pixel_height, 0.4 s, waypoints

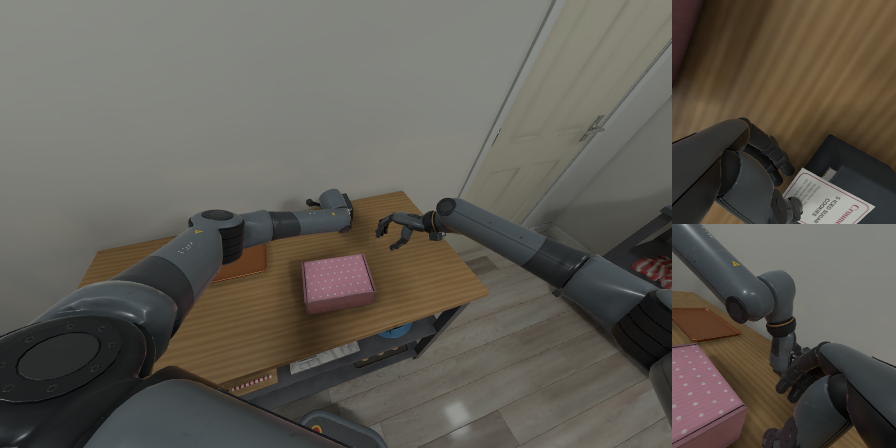R 162 540 468, -42 91 -6, -61 -22 76, 40, tips 17 19 123, 26 75 125, 6 75 125, -15 75 121. L 22 620 663, 20 41 89, -11 -89 44, 22, tips 17 -27 123, 25 -66 125, 6 -65 125, -14 -67 121. Base. Head 18 45. Camera 697, 0 71 71, 100 0 0

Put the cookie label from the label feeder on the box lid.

R386239158t500499500i500501500m500500500r500500500 L340214077500500500485t500492501i499508500m500510500r500508500 B500500500
